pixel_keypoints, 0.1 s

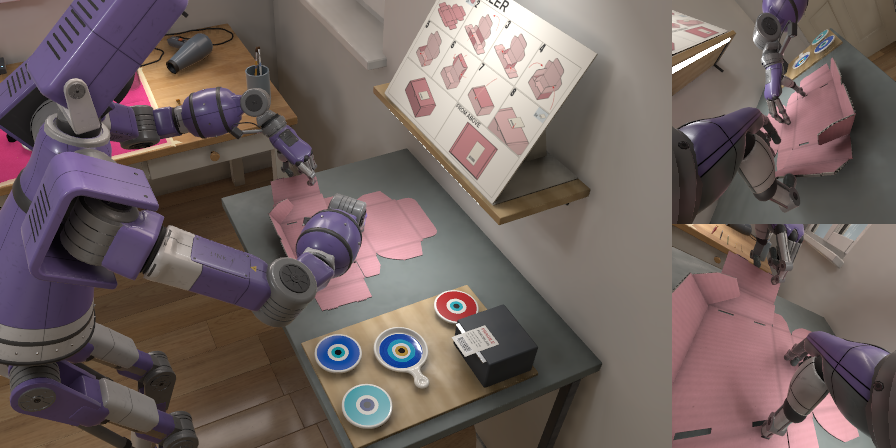R 27 48 1566, 2 73 68, 15 -68 72, 96, tips 14 -9 123, 21 103 125, 4 101 125, -12 103 122. L -87 -108 1650, 21 71 67, -71 -35 61, 33, tips 16 -14 110, 15 -81 112, 6 -43 75, -10 -40 66. Base. Camera 1891, 0 -75 -66

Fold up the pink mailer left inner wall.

R509481508506562507511516505t505504501i500499500m500507501r500500500 L458374482462430480476437483t503497500m500500500r500500500 B500500500
